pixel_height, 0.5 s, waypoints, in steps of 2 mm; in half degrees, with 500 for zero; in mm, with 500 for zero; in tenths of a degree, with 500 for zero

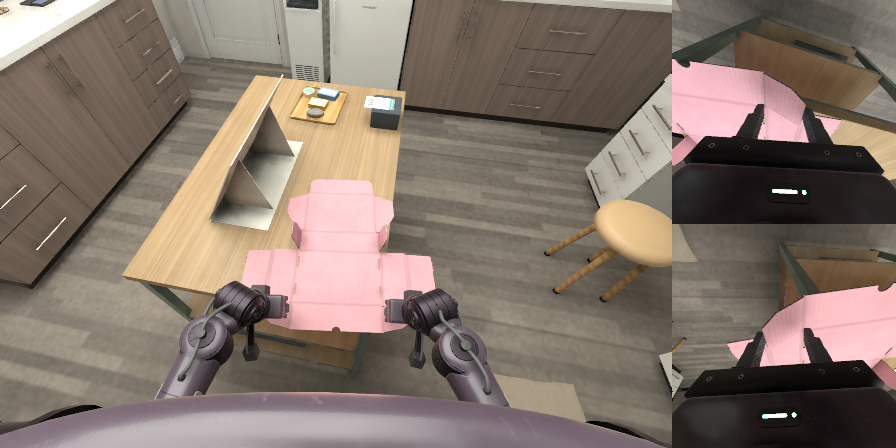R 157 715 244, -6 95 31, -100 -8 5, 55. L -154 716 256, 10 95 31, -100 9 3, 56. Base. Camera 1563, 0 82 58, 100 0 0

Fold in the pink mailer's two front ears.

R380307437501499517499 L292304437499501484499 B500500500
